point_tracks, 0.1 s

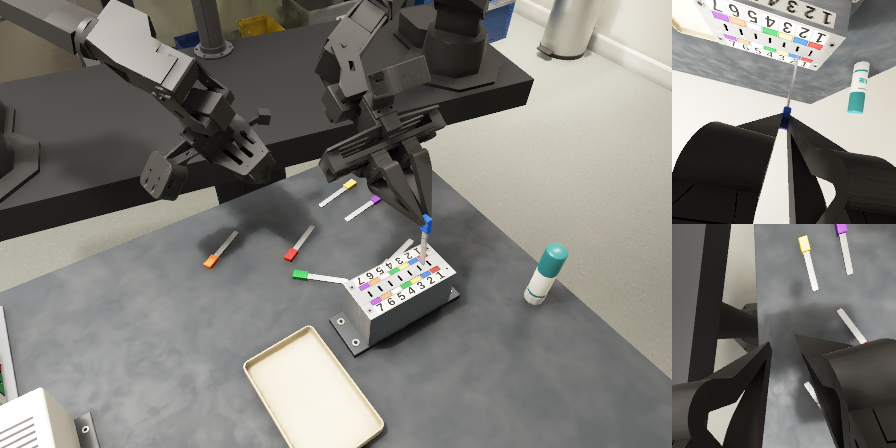R -112 -71 694, 29 42 86, 68 54 -49, 24. L 95 -10 532, 47 87 -15, 85 -40 35, 6. Camera 534, -1 -68 -74
0: (214.5, 123.6, 0.591)
1: (247.7, 166.0, 0.705)
2: (266.2, 181.0, 0.683)
10: (369.6, 121.7, 0.549)
11: (430.9, 209.2, 0.536)
12: (412.4, 218.4, 0.527)

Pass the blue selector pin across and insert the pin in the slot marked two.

0: (214.3, 123.8, 0.591)
1: (247.7, 166.1, 0.705)
2: (266.0, 181.0, 0.683)
10: (369.7, 122.6, 0.550)
11: (428.5, 211.3, 0.536)
12: (414.1, 218.4, 0.529)
